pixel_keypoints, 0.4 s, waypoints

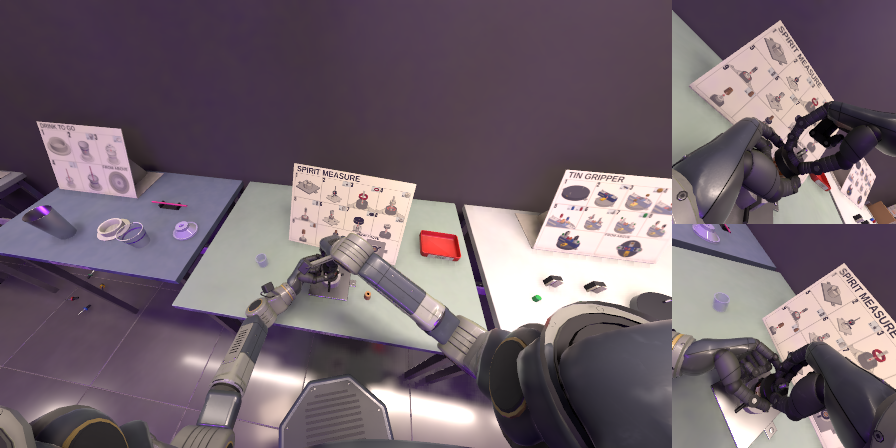R -19 120 695, 0 65 76, -36 -71 60, 20, tips 16 28 124, 24 62 126, 6 63 126, -10 40 60, -21 40 54. L -22 136 714, 99 -11 9, 14 76 -63, 28, tips 16 -17 124, 15 -75 126, 7 -45 62, -10 -43 56, -22 -42 50. Base. Head -9 50. Camera 730, 0 -64 -76

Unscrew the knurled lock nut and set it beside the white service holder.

R492522501497558515490554488t498517495i498491497m499490496r500501497l500501498 L455569501493569508491555494t500482496i501517497m500501501r500500500l500500500 B500500500 E500500
